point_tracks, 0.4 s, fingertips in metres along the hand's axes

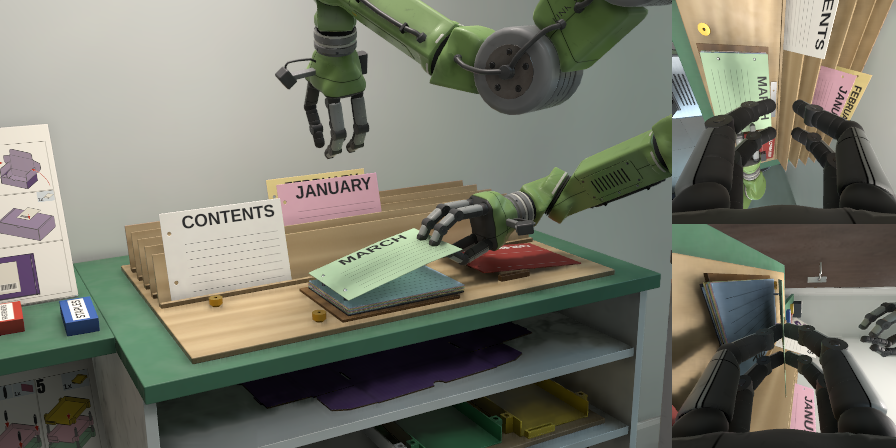R 151 27 1272, -89 30 -35, -19 -93 -32, 0, tips 18 -5 145, 18 5 146, -18 5 146, -18 -5 146. L -1 -123 1212, 0 82 58, -46 -51 72, 17, tips 18 16 146, 18 -17 146, -18 -16 146, -18 17 146. Base. Camera 1257, -3 -97 -25
0: (493.2, 217.7, 1.314)
1: (431.8, 246.3, 1.275)
2: (429.9, 234.6, 1.268)
3 thumb: (0.018, -0.005, 0.145)
4 index: (0.018, 0.005, 0.146)
5 middle: (-0.018, 0.005, 0.146)
6 ring: (-0.018, -0.005, 0.146)
10: (334.3, 66.7, 1.142)
11: (328.7, 135.5, 1.226)
12: (340.2, 146.5, 1.198)
13 thumb: (0.018, 0.016, 0.146)
14 index: (0.018, -0.017, 0.146)
15 middle: (-0.018, -0.016, 0.146)
16 ring: (-0.018, 0.017, 0.146)
base: (0.000, 0.000, 0.000)

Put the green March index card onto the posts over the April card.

0: (493.4, 220.1, 1.316)
1: (432.1, 248.8, 1.277)
2: (430.2, 237.2, 1.270)
3 thumb: (0.018, 0.024, 0.124)
4 index: (0.018, -0.038, 0.110)
5 middle: (-0.018, -0.037, 0.110)
6 ring: (-0.018, 0.037, 0.111)
10: (334.4, 66.6, 1.142)
11: (328.7, 135.4, 1.226)
12: (340.3, 146.5, 1.198)
